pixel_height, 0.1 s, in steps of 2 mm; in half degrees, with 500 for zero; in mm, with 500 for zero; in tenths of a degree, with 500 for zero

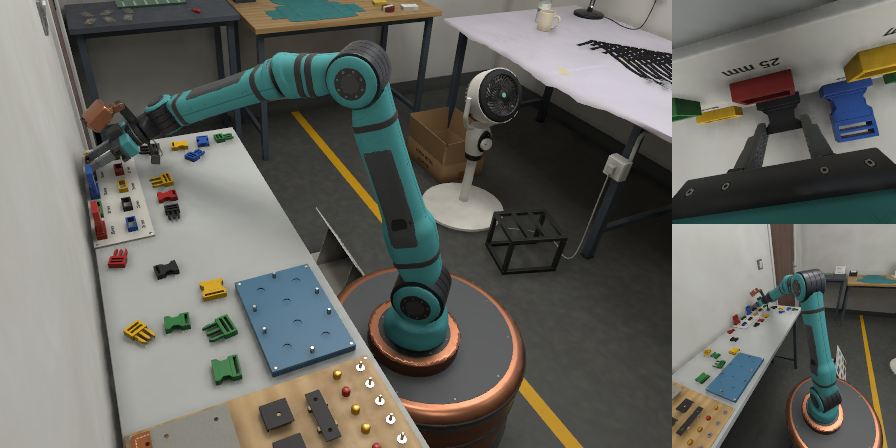R -599 732 1198, -82 44 -36, 40 0 -92, 46. Base. Camera 1632, 2 60 80, 100 -4 0

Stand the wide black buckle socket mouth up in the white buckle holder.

R091161449500500500490
